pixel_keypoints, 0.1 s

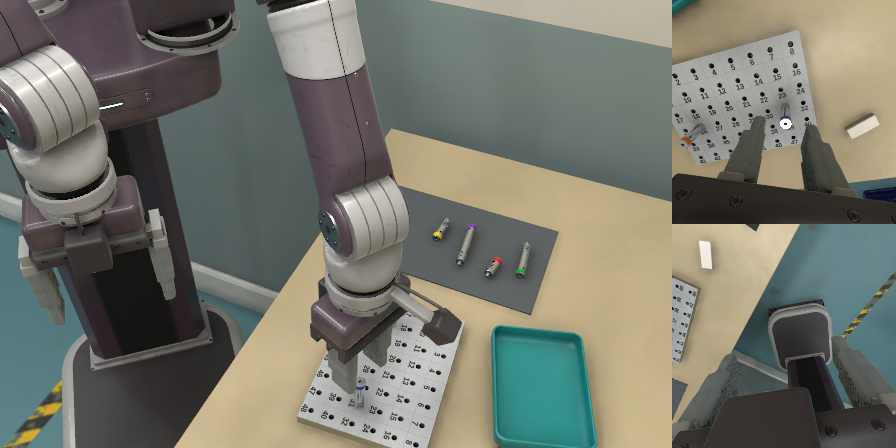R -217 67 672, 1 72 70, -96 21 -20, 94. L 26 153 750, 1 72 70, -71 50 -50, 38. Camera 722, -1 -72 -70

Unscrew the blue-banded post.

R245466500336582500217622500 L524606501504737501541689501
